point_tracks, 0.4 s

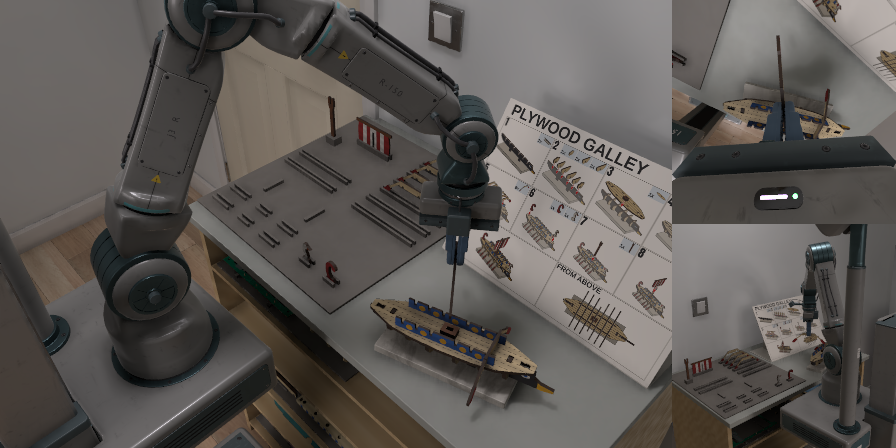R 182 47 980, 6 76 65, 98 9 -19, 3. Base. Camera 840, -5 -76 -65
0: (460.4, 191.6, 0.902)
1: (447.1, 253.6, 0.982)
2: (462.6, 255.0, 0.978)
base: (0.000, 0.000, 0.000)

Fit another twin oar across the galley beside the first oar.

0: (484.9, 240.6, 0.848)
1: (470.4, 301.0, 0.929)
2: (483.9, 305.5, 0.921)
base: (0.000, 0.000, -0.001)
